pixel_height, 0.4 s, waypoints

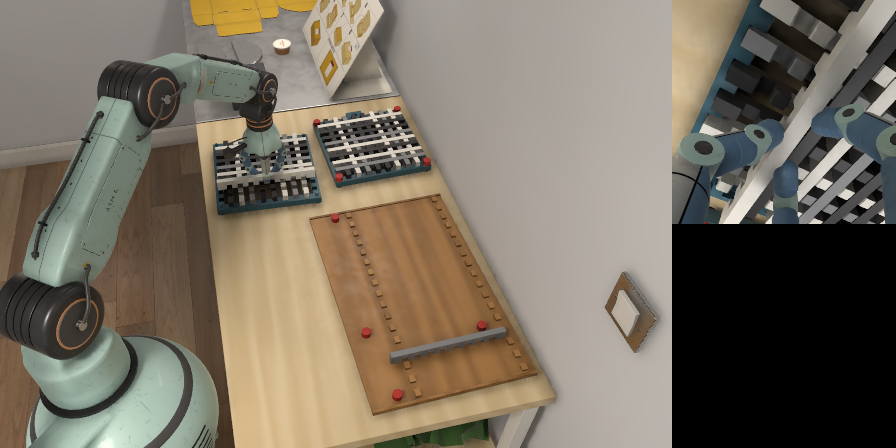R -171 1011 1143, 1 100 0, -19 0 98, 27, tips 0 -9 147, 24 14 147, -23 15 147. Base. Camera 1073, 0 72 69, 100 0 0

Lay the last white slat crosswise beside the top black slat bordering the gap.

R266176054500504500485t500509495i496494498m504493498 B500500500
